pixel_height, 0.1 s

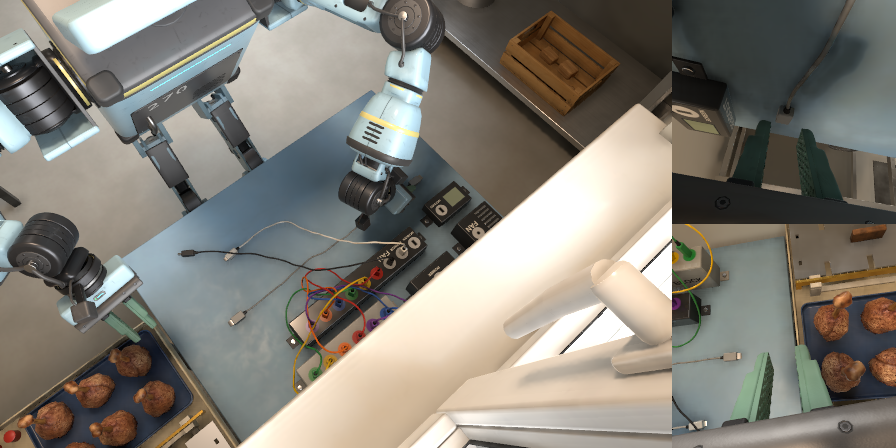R -306 794 140, 41 82 -40, -70 0 -72, 22. L 183 944 494, 54 71 46, -65 -1 76, 26. Base. Camera 991, 2 92 39, 100 -3 0

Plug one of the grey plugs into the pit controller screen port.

R140326196 L407182036500500500500 B500500500
